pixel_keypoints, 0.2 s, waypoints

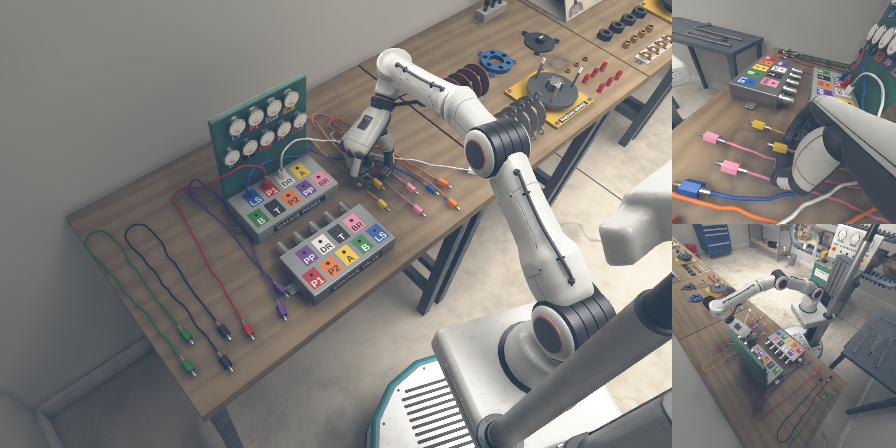R 106 -109 1373, 21 80 56, -79 48 -39, 10, tips 25 43 154, 25 88 157, 9 61 105, -14 57 94, -30 55 85. Base. Camera 1059, 5 -57 -82

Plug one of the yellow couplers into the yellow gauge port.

R531380502542437501535442503t500503501i501495500m500500500r500501499l500501500 B500500500
